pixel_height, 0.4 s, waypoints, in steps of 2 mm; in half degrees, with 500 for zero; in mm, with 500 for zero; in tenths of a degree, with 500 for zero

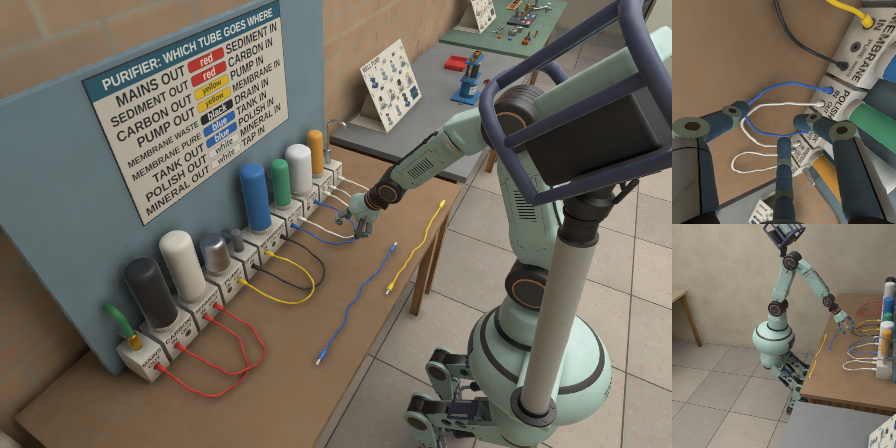R 36 842 918, -44 83 35, -60 -56 57, 46, tips 0 -52 147, 18 11 146, -18 11 146. Base. Camera 1766, 0 68 73, 100 0 0

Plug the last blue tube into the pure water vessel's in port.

R355224459508464473501t500500500i500500500m500500500 B500500500
